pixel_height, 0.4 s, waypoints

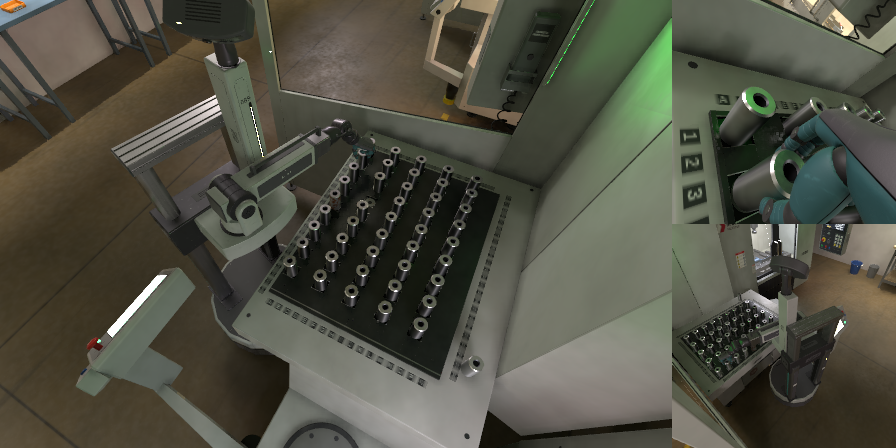R 125 1147 1169, 0 100 0, 96 0 27, 41, tips 15 17 122, 24 73 123, 6 73 123, -8 29 64, -17 31 57. Base. Camera 1216, 0 83 56, 100 0 0

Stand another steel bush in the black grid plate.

R362156060500500500485t503526492i498486497m500488496r500500499l501500501 B500500500
